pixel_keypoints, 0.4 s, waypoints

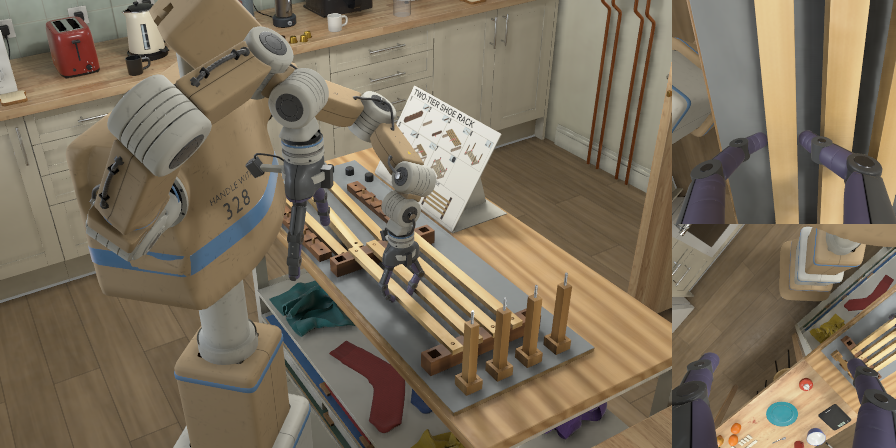R -39 29 1158, 5 85 53, 29 -52 80, 126, tips 0 -74 146, 0 74 147. L 154 164 1806, 5 85 53, 88 -28 37, 31, tips 0 23 146, 0 -24 146. Base. Camera 1161, -5 -85 -53

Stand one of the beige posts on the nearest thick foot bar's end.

R468423500i500500500 L564537499574594500552606498t500506500i500495500 B500500500
